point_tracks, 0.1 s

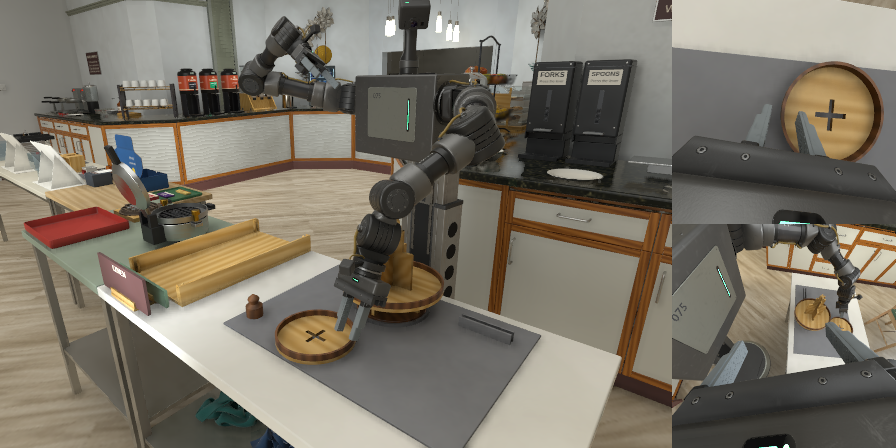R -31 -450 1308, 59 75 -30, -47 1 -88, 110. L 24 219 874, -31 95 3, -65 -24 72, 34. Base. Camera 561, -2 -94 -33
0: (303.2, 53.9, 1.344)
1: (334.9, 84.0, 1.366)
2: (314.5, 71.8, 1.251)
10: (364.5, 274.0, 0.870)
11: (337.8, 323.4, 0.893)
12: (355.5, 334.4, 0.854)
base: (0.000, 0.000, 0.000)

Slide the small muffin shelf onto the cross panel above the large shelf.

0: (303.3, 53.9, 1.344)
1: (334.9, 84.0, 1.366)
2: (314.5, 71.7, 1.251)
10: (361.3, 282.8, 0.870)
11: (335.9, 332.6, 0.891)
12: (351.2, 342.6, 0.857)
